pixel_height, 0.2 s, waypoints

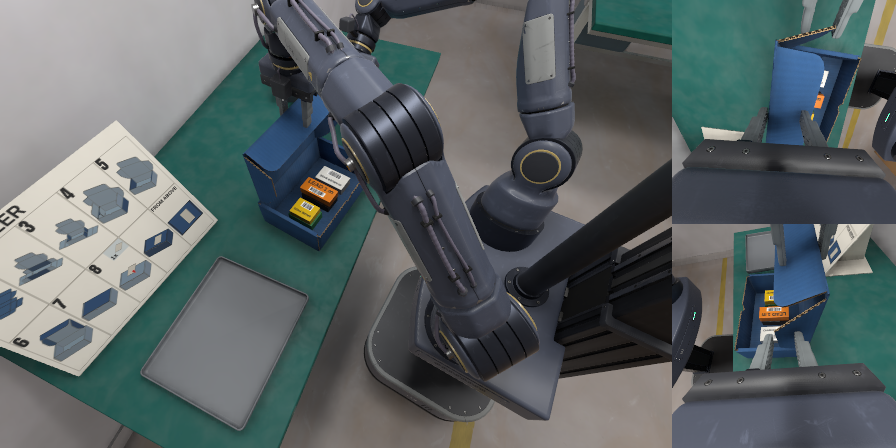R -4 527 632, -38 64 -67, -87 -1 49, 30. L -93 482 546, -4 100 2, 88 5 -48, 46. Base. Camera 711, -1 87 50, 100 1 0

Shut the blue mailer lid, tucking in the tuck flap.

R339113179500499500499 L299119223502500503499 B500500500
